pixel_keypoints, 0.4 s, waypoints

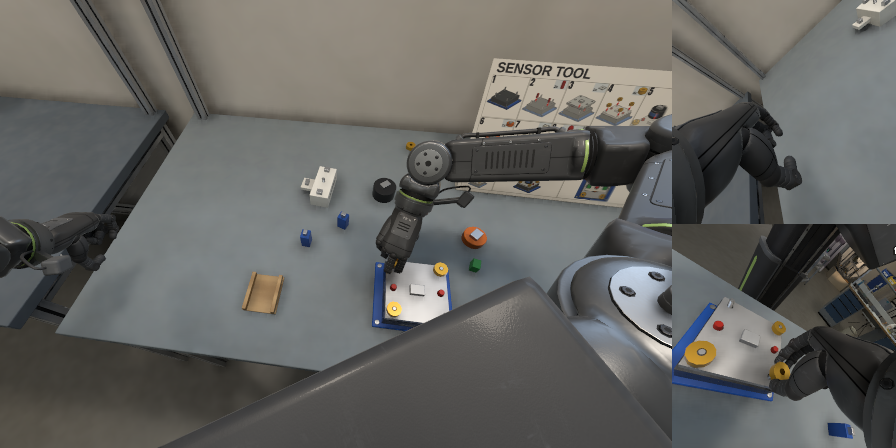R 121 71 554, 0 54 84, -45 75 -48, 19, tips 12 23 104, 20 54 106, 5 55 105, -9 36 47, -18 35 42. L -407 45 505, 0 54 84, -1 84 -54, 20, tips 14 -17 90, 14 -62 92, 5 -36 62, -9 -34 55, -18 -32 50. Base. Head -23 57. Camera 581, 0 -54 -84

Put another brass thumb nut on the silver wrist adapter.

R572508509561546501557562514t501514496i499493498m500492497r500499500l500500500 L218478500268553497280519503t500501501i501500500m500500500r500500500l501500499 B500500500
